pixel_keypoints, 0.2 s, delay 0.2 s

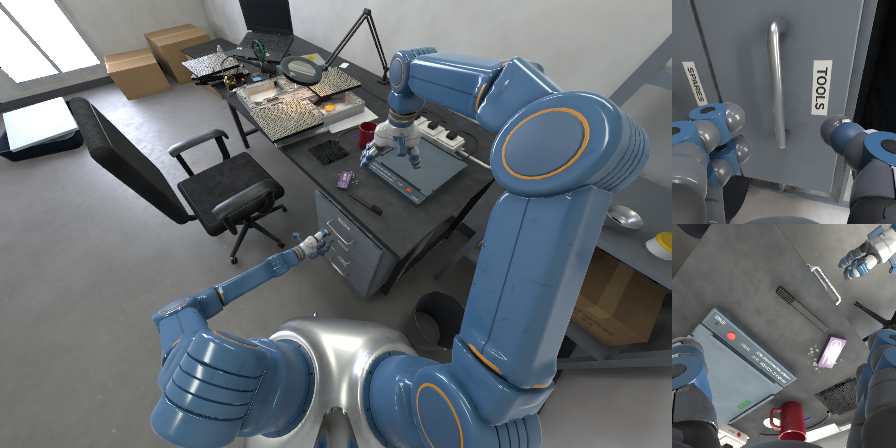R 148 -171 609, 0 56 83, -100 -8 5, 115, tips 0 -72 116, 15 70 117, -15 70 117. L -44 65 914, 75 -37 55, 19 -68 -71, 53, tips 0 39 116, 15 -37 118, -15 -37 118. Camera 901, 0 -56 -83

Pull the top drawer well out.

R564342500 L471536524496511530493524515t500489500i500509499m500509499
